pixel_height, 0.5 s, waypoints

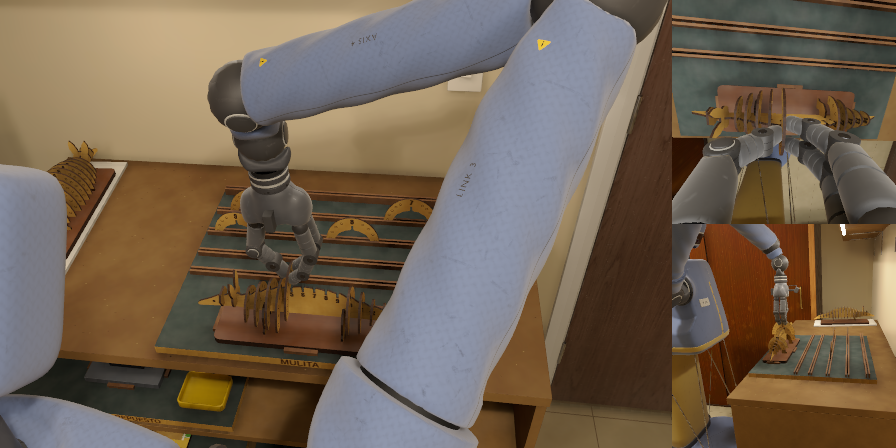R -107 741 760, 7 100 -1, 99 -7 -15, 0, tips 0 -11 176, 15 9 177, -15 9 178. Base. Camera 905, -2 65 76, 100 4 0

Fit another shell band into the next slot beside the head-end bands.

R289269160500500500500t500527485i500479489m500478488 B500500500
